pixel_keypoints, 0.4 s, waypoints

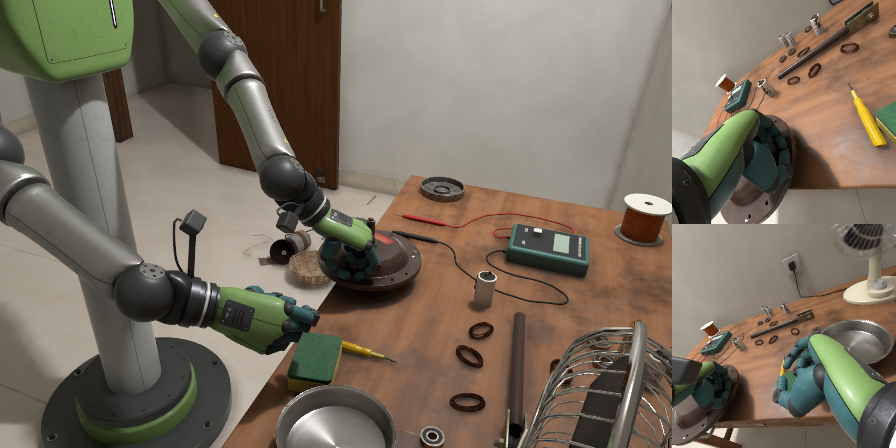R -49 122 783, 52 10 84, 80 29 -53, 5, tips 18 33 107, 18 61 108, 6 44 74, -10 40 66, -22 39 59. L 31 99 943, 8 87 49, -100 4 9, 0, tips 17 -36 106, 19 -55 108, 6 -43 74, -10 -40 66, -22 -39 59. Camera 1318, 1 -87 -50

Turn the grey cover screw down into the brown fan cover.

R411627500458618502473629499t500499500i500500500m500500500r500500500l500500500 L512494501511583501522582500t502489494i502511493m500500495r500500495l501500497
